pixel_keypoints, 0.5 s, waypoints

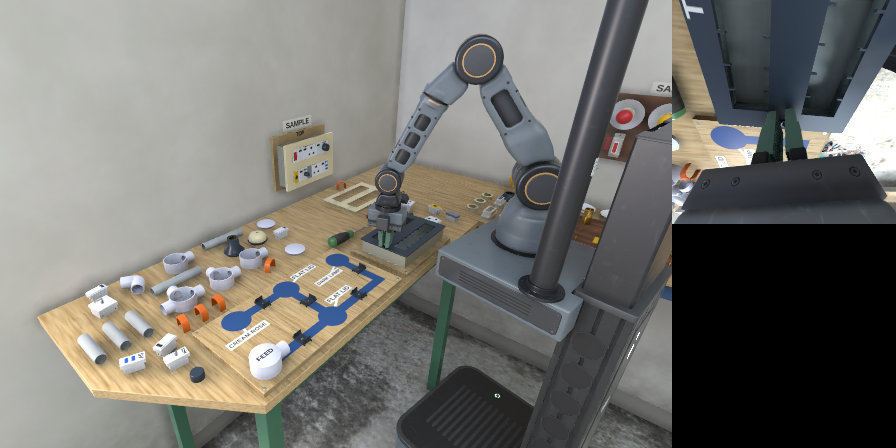R 140 47 1109, 0 89 46, 92 19 -35, 8. Base. Camera 626, 0 -89 -46

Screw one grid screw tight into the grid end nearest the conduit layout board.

R551467500548521504549527497 B500500500
